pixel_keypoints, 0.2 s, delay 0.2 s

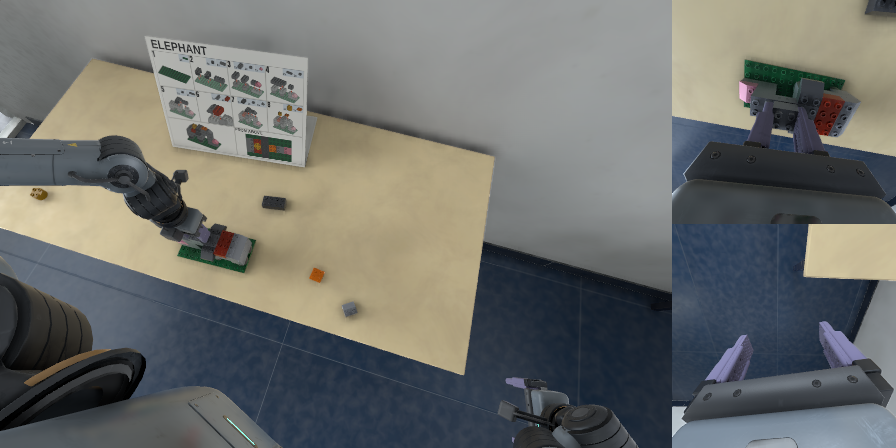R 365 374 634, 0 36 93, 7 -93 36, 94. L -341 24 778, 0 36 93, 97 22 -9, 31. Base. Camera 837, 0 -36 -93

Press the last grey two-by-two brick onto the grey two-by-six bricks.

R719798500 L339487507366516508358513504
